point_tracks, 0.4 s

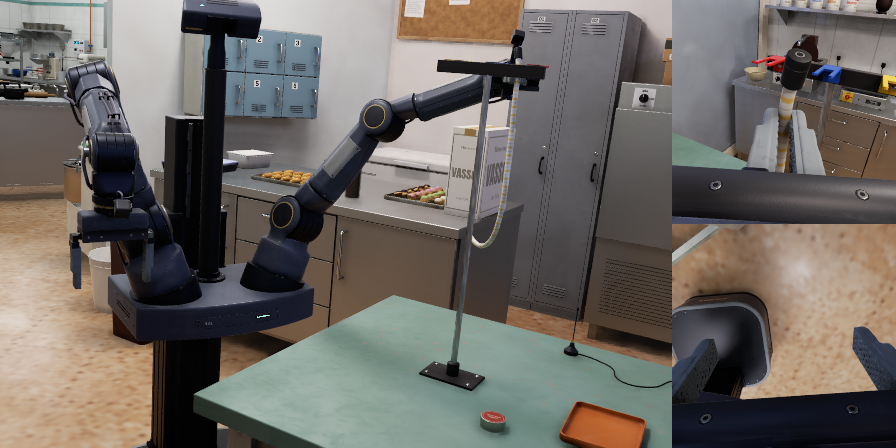R -396 96 1228, -8 97 22, -85 5 -53, 110. L 352 -284 1345, -13 20 -97, -99 -10 11, 9. Base. Camera 564, 8 -97 -22
0: (112.2, 210.9, 1.202)
1: (148.0, 273.6, 1.263)
2: (73.4, 280.4, 1.194)
10: (509.3, 77.0, 1.461)
11: (508.6, 76.4, 1.347)
12: (523.7, 77.5, 1.343)
base: (0.000, 0.000, 0.000)

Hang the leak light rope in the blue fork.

0: (112.1, 211.0, 1.202)
1: (148.0, 273.7, 1.262)
2: (73.4, 280.5, 1.193)
10: (508.0, 76.6, 1.457)
11: (507.8, 76.0, 1.342)
12: (521.8, 77.1, 1.339)
